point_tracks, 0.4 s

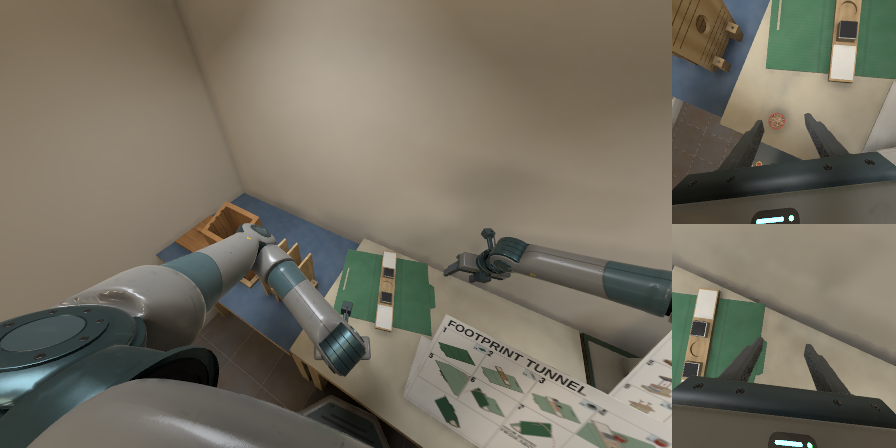R 435 182 790, 2 41 91, 97 22 -12, 76. L 16 361 657, 1 47 88, 100 -1 -1, 76. Base. Camera 812, 0 -70 -72
0: (477.3, 266.7, 0.681)
1: (444.2, 271.2, 0.796)
2: (472.5, 277.9, 0.785)
10: (340.9, 346.7, 0.551)
11: (356.7, 346.1, 0.657)
12: (324.1, 346.2, 0.658)
base: (0.000, 0.000, 0.000)

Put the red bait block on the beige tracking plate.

0: (477.4, 266.8, 0.681)
1: (444.3, 271.3, 0.796)
2: (472.6, 277.9, 0.785)
10: (335.3, 355.2, 0.538)
11: (351.6, 352.1, 0.646)
12: (318.3, 352.8, 0.644)
